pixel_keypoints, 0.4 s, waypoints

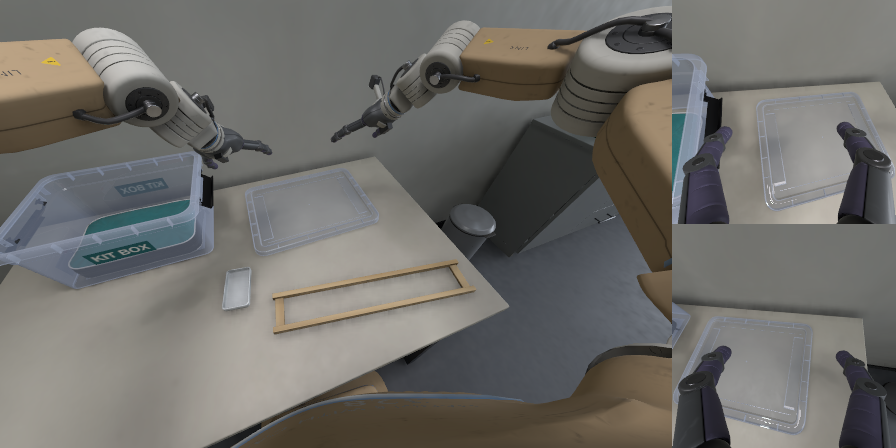R 59 -249 636, -43 8 90, 86 -26 44, 124, tips 0 -70 146, 0 70 147. L -239 -164 561, -3 -3 100, 96 -26 2, 124, tips 0 70 146, 0 -70 147. Base. Head -15 48. Camera 1321, 0 -67 -75

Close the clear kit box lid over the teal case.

R539418704499440678535429667t500500500i500500500 L407465735445459689397479688t500500500i500500500
